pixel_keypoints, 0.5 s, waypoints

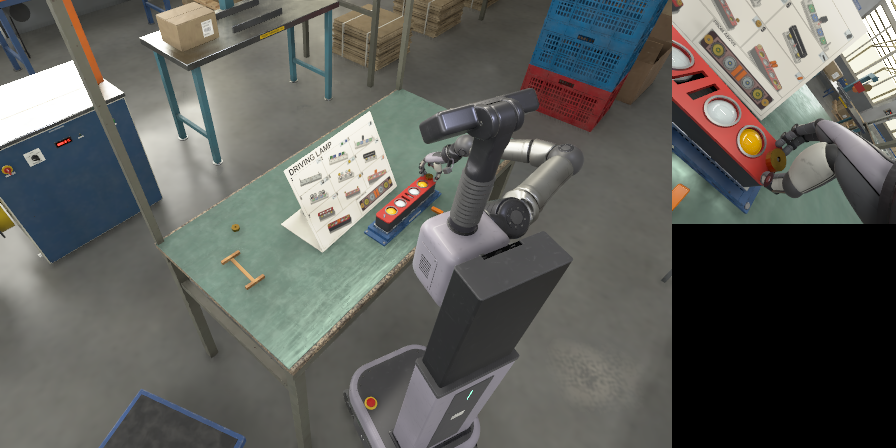R 331 -170 1553, 0 68 73, -72 -51 47, 34, tips 13 16 104, 20 63 105, 5 62 105, -8 34 55. Base. Camera 1915, 1 -68 -74

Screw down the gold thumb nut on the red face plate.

R597386500597425509586427491t500502500i500497500m500499500r500500500 B500500500
